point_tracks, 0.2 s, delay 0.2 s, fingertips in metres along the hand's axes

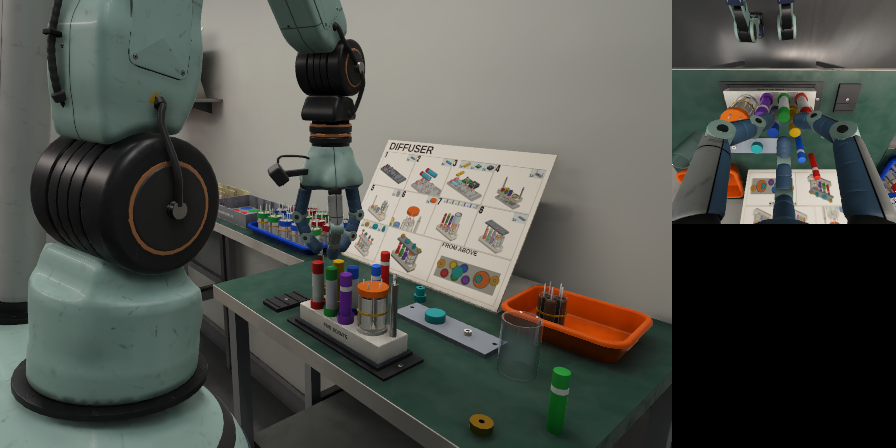R -8 32 713, 0 97 26, -16 -25 95, 26, tips 0 -21 146, 18 10 146, -18 10 146. Base. Camera 360, 0 -97 -25
0: (329.6, 164.1, 0.683)
1: (331.9, 249.0, 0.691)
2: (327.2, 239.9, 0.735)
3 thumb: (0.000, -0.021, 0.146)
4 index: (0.018, 0.010, 0.146)
5 middle: (-0.018, 0.010, 0.146)
base: (0.000, 0.000, 0.000)

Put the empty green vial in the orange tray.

0: (330.1, 170.1, 0.685)
1: (332.1, 254.1, 0.696)
2: (327.9, 245.8, 0.735)
3 thumb: (0.000, -0.020, 0.147)
4 index: (0.017, 0.009, 0.146)
5 middle: (-0.017, 0.010, 0.147)
